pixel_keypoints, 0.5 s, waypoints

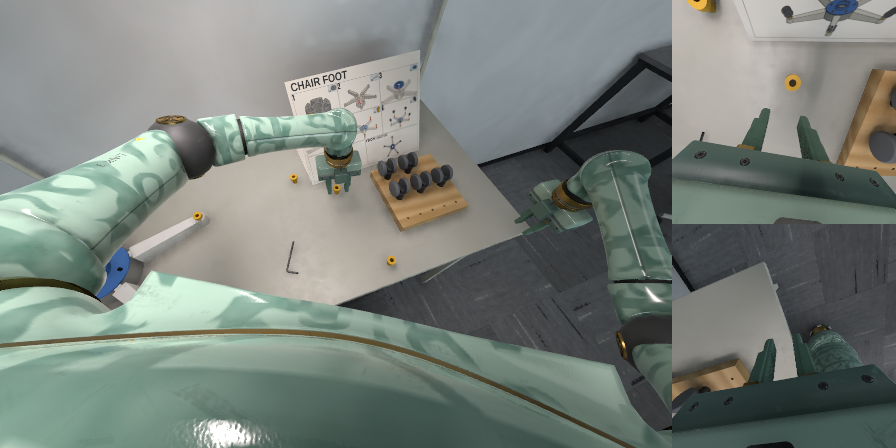R 499 4 591, 0 46 89, 24 86 -45, 24. L 6 -105 661, 0 47 88, 98 -16 8, 39. Base. Camera 618, 0 -46 -89

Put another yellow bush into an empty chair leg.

R728463501682490501692512501 L507401503516442503496447503 B500500500
